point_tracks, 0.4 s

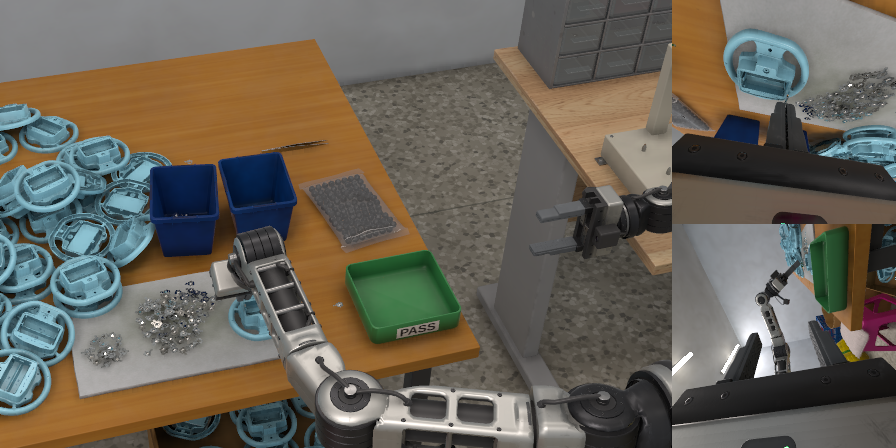R 324 14 1760, -96 17 -24, -3 74 67, 60. L -143 107 1737, -18 33 93, -95 17 -25, 1. Camera 1304, 3 -75 -66
0: (609.4, 218.7, 1.789)
1: (545.0, 212.5, 1.733)
2: (537.0, 250.3, 1.787)
10: (251.2, 269.3, 1.625)
11: (236.0, 292.9, 1.734)
12: (248.9, 290.4, 1.739)

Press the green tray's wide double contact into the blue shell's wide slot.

0: (609.4, 218.6, 1.789)
1: (545.1, 212.5, 1.733)
2: (537.0, 250.3, 1.787)
10: (251.0, 270.7, 1.628)
11: (236.5, 294.5, 1.737)
12: (249.1, 292.0, 1.742)
